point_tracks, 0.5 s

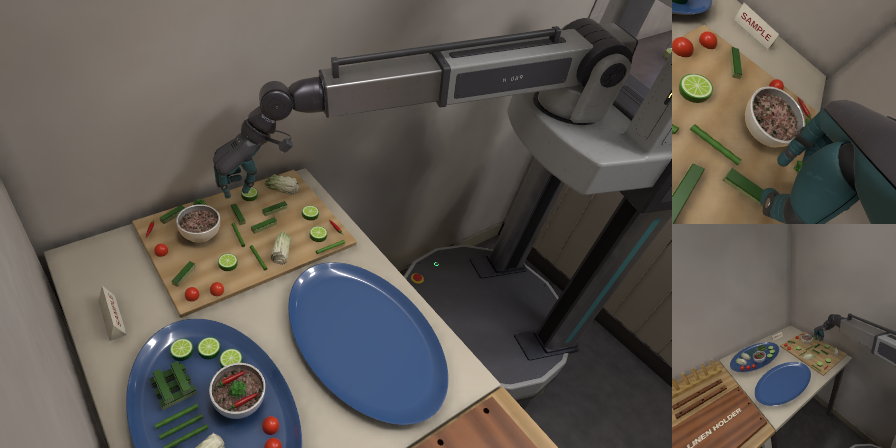R -228 -76 1177, -5 70 71, -89 30 -35, 11, tips 15 27 122, 15 69 123, 6 36 87, -9 31 78, -19 32 71. Base. Camera 879, 9 -71 -70
0: (230.1, 147.7, 1.091)
1: (241.7, 188.0, 1.182)
2: (228.8, 191.7, 1.171)
3: (0.015, 0.027, 0.122)
4: (0.015, 0.069, 0.123)
5: (0.006, 0.036, 0.087)
6: (-0.009, 0.031, 0.078)
7: (-0.019, 0.032, 0.071)
base: (0.000, 0.000, 0.000)

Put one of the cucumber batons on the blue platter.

0: (232.0, 166.4, 1.128)
1: (243.2, 204.1, 1.219)
2: (230.6, 207.8, 1.209)
4: (0.014, 0.069, 0.123)
5: (0.006, 0.036, 0.088)
6: (-0.009, 0.031, 0.077)
7: (-0.018, 0.033, 0.071)
